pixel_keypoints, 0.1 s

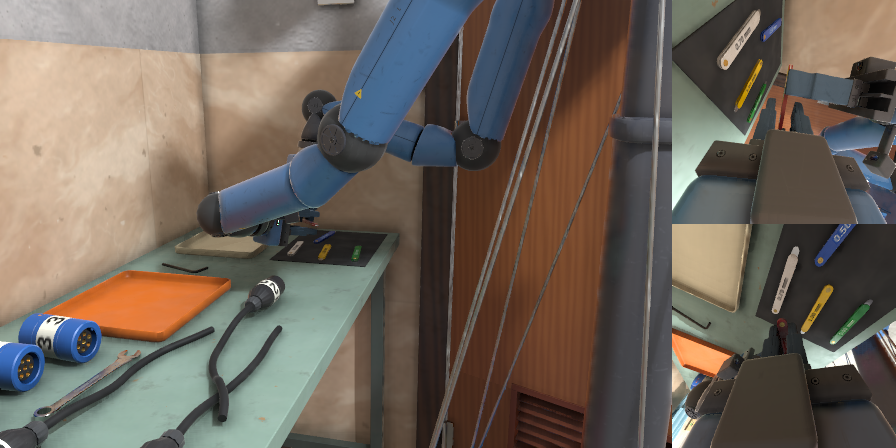R -66 -16 1212, -15 99 6, 92 11 37, 13. L -53 -4 1176, 67 6 74, 15 -99 -6, 24. Base. Camera 357, -1 -97 -24

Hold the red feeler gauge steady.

R476401500463485502472487498 L428490500 B500500500
